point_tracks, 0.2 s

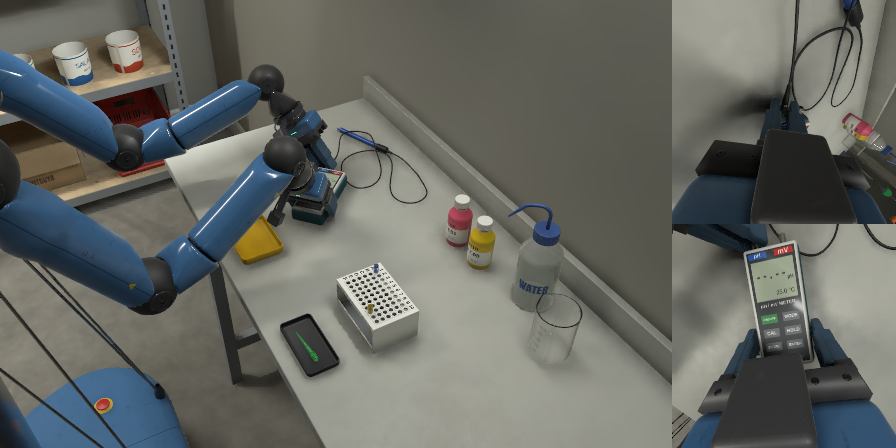R -46 -41 1401, 19 34 92, 94 21 -27, 74. L -20 -128 1499, 56 74 38, 75 -26 -61, 13. Camera 912, -3 -75 -66
0: (298.3, 179.6, 1.291)
1: (291.5, 198.2, 1.414)
2: (333.8, 207.5, 1.388)
10: (294.1, 121.4, 1.453)
11: (331.4, 162.5, 1.489)
12: (320.2, 167.1, 1.509)

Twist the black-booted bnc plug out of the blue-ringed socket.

0: (298.1, 179.5, 1.290)
1: (293.6, 198.7, 1.412)
2: (331.5, 207.0, 1.389)
10: (294.2, 121.5, 1.454)
11: (329.2, 163.5, 1.493)
12: (322.4, 166.3, 1.505)
